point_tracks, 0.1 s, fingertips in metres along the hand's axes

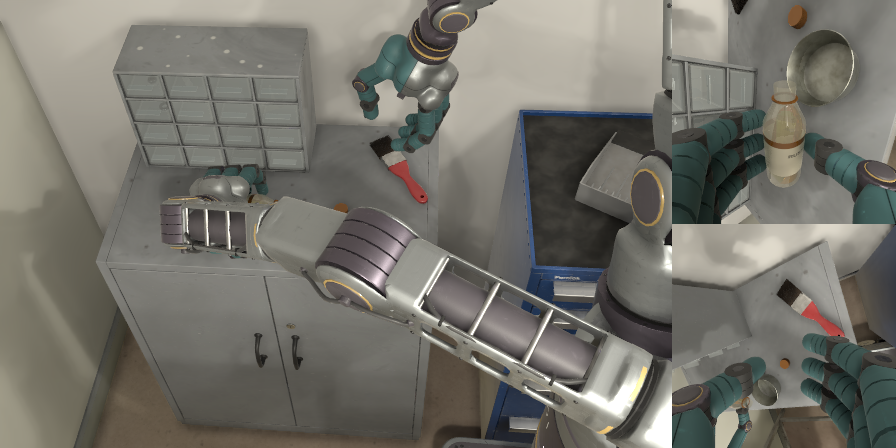R 111 -213 1543, -23 43 88, 87 50 -2, 50, tips 0 -41 232, 37 38 234, 0 38 234, -37 38 234. L -192 -34 1608, 18 -9 98, 6 100 8, 50, tips 0 41 232, 37 -36 234, 0 -38 234, -37 -37 234. Camera 1317, -5 -61 -79
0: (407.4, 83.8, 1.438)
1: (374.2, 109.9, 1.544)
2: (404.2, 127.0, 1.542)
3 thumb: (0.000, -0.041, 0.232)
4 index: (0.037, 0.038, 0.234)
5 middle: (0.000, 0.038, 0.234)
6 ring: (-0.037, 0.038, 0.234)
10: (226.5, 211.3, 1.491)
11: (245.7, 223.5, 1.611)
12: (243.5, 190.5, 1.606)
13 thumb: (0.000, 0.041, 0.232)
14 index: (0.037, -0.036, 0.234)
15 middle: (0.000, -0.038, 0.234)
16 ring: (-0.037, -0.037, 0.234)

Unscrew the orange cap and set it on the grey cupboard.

0: (407.5, 83.8, 1.438)
1: (374.3, 110.0, 1.544)
2: (404.2, 127.0, 1.542)
10: (229.7, 211.8, 1.488)
11: (244.8, 220.1, 1.609)
12: (244.3, 193.8, 1.604)
13 thumb: (0.000, 0.025, 0.228)
14 index: (0.037, -0.030, 0.232)
15 middle: (0.000, -0.030, 0.232)
16 ring: (-0.037, -0.031, 0.233)
